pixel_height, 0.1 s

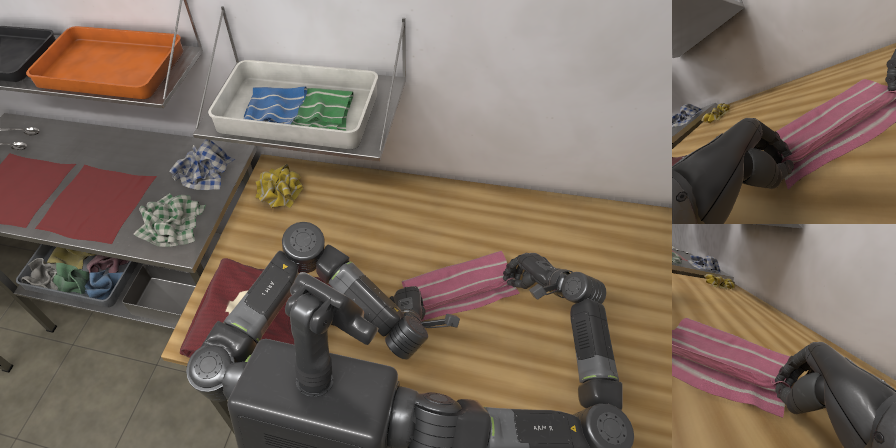R 318 1265 799, -42 89 16, -21 -27 94, 0, tips 15 44 122, 21 55 125, 4 55 125, -12 52 122, -28 54 109. L 82 1265 729, 22 94 28, 14 25 -96, 0, tips 16 -42 123, 21 -57 125, 3 -50 125, -12 -49 121, -28 -52 109. Base. Camera 1293, -8 78 63, 99 10 0

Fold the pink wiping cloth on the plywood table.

R510280028497500500500t500494502i499502501m500504501r500507500l500507500 L418309028498502499501t500503500i500500501m501494500r500492500l500492500 B500500500
